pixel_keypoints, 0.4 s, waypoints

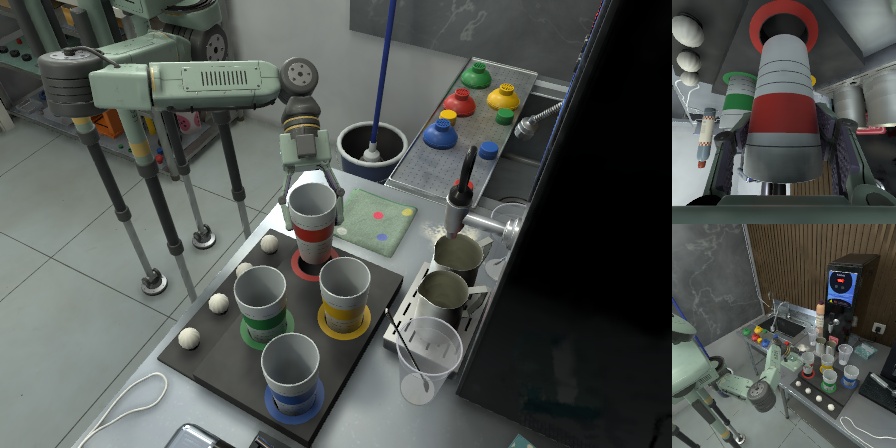R -38 -9 862, 13 98 -12, 99 -12 11, 72. Base. Camera 1578, 0 -68 -73

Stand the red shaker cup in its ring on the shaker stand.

R468393504452497502500489501
